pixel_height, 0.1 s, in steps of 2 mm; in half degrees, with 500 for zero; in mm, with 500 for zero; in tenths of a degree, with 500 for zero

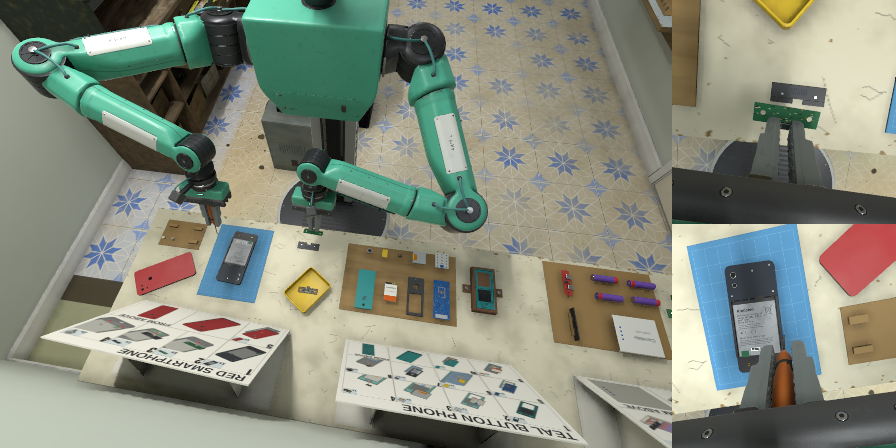R -344 793 449, -5 94 -33, -99 0 16, 15. L -76 854 463, -6 96 -27, -98 0 21, 8. Base. Camera 1751, -1 88 48, 100 2 0

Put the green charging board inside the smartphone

R212220479500500500485 L313225448500500500499 B500441501
